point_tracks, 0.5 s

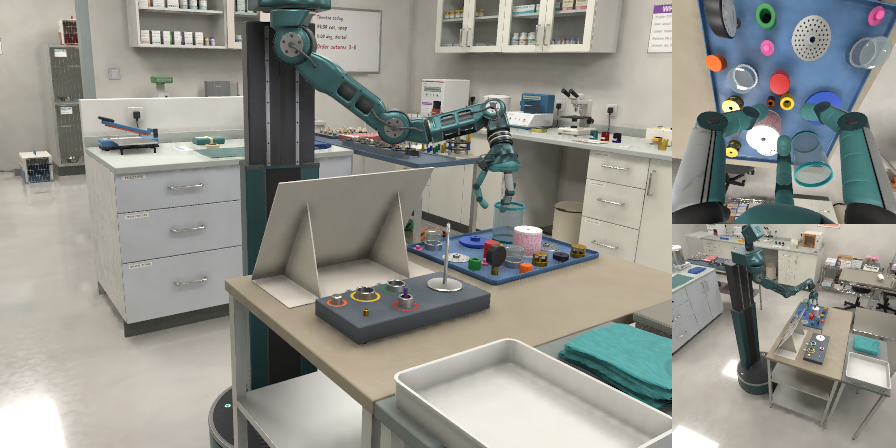R 429 -52 1588, -2 97 26, -20 -26 94, 44, tips 0 -31 152, 26 15 152, -26 15 153. Base. Camera 508, 1 -97 -26
0: (500.6, 158.4, 1.557)
1: (502.1, 206.1, 1.558)
2: (491.0, 200.6, 1.619)
3: (0.000, -0.031, 0.152)
4: (0.026, 0.015, 0.152)
5: (-0.026, 0.015, 0.153)
base: (0.000, 0.000, 0.000)

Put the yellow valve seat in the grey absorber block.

0: (502.2, 176.0, 1.592)
1: (503.9, 222.6, 1.593)
2: (492.9, 216.6, 1.654)
4: (0.027, 0.015, 0.152)
5: (-0.027, 0.015, 0.153)
